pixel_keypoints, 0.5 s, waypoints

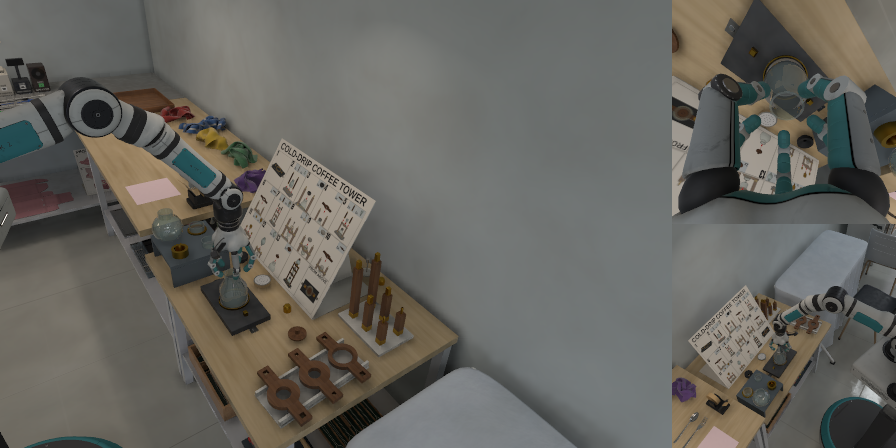R -312 131 1355, -6 84 54, -41 -52 75, 63, tips 0 -39 147, 37 -12 147, 23 32 147, -23 32 147, -38 -13 147. Base. Camera 1012, 6 -84 -54

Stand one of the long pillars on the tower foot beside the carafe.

R414481363418554363412523377t500500500i500500500m500500500r500500500l500500500 B500500500
